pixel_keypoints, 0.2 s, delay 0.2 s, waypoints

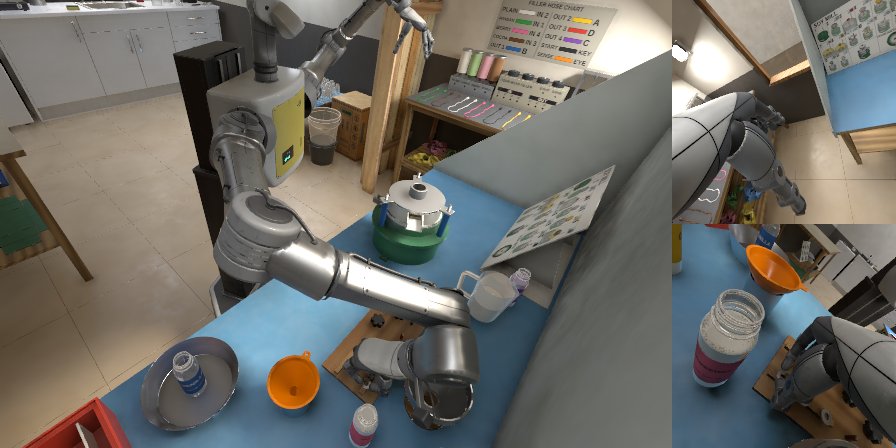R 61 326 642, -7 76 65, -85 -38 35, 5, tips 17 36 123, 18 66 124, 7 47 69, -11 46 60. L 290 -662 1221, -7 76 65, -95 -25 19, 104, tips 9 10 133, 25 -112 135, 7 -113 135, -11 -113 131. Base. Camera 1464, 7 -76 -65

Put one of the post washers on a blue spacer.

R539685478534734481526727478t501505498i501493497m500500500r500501500 L581189500558241500589247500 B500499500
